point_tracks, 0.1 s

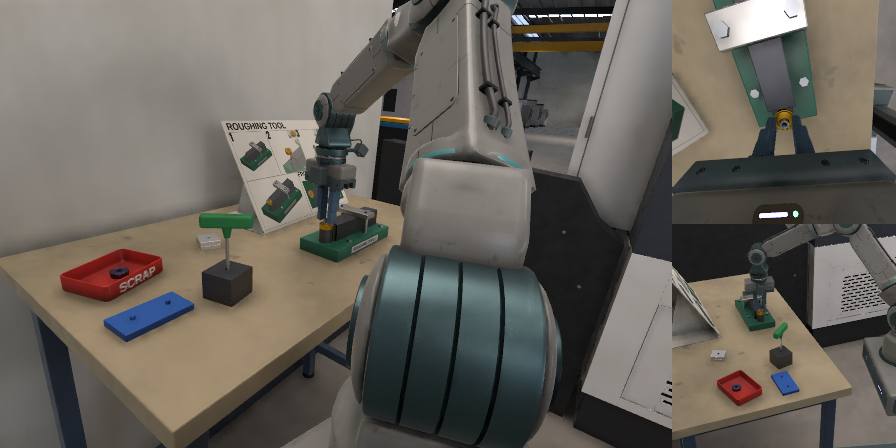R -21 -18 815, -8 94 33, 71 28 -64, 21. Base. Camera 338, 8 -94 -32
0: (330.0, 161.3, 0.775)
1: (319.5, 212.4, 0.828)
2: (332.3, 217.3, 0.802)
base: (0.000, 0.000, 0.000)

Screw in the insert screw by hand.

0: (329.9, 161.4, 0.775)
1: (317.5, 213.2, 0.821)
2: (334.4, 216.5, 0.809)
